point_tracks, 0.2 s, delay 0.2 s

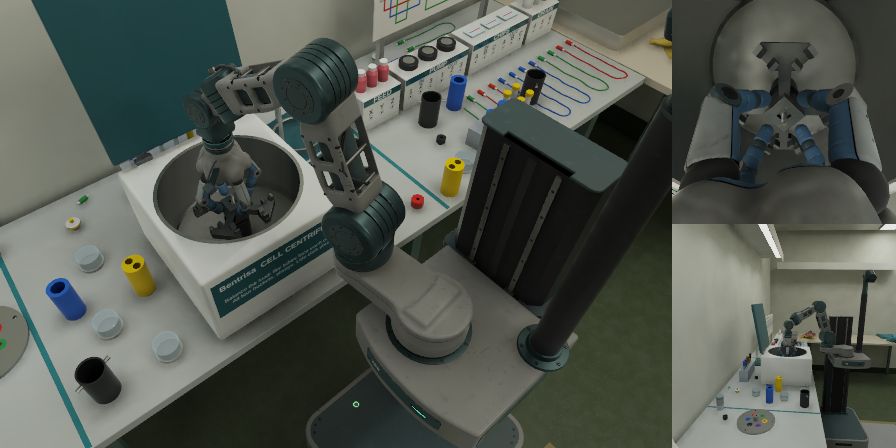R -228 -56 1180, 1 63 78, -63 -60 50, 53, tips 0 -36 157, 37 0 158, 0 36 158, -36 0 157. Base. Camera 1053, -1 -64 -77
0: (222.0, 158.3, 1.087)
1: (240.6, 207.5, 1.162)
2: (222.8, 188.4, 1.198)
3: (0.000, -0.036, 0.157)
4: (0.037, 0.000, 0.158)
5: (0.000, 0.036, 0.158)
6: (-0.036, 0.000, 0.157)
base: (0.000, 0.000, 0.000)

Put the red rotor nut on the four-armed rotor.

0: (230.3, 130.8, 1.042)
1: (250.1, 184.7, 1.115)
2: (229.1, 164.4, 1.154)
3: (0.000, -0.039, 0.157)
4: (0.040, 0.000, 0.158)
5: (0.000, 0.040, 0.158)
6: (-0.040, 0.000, 0.157)
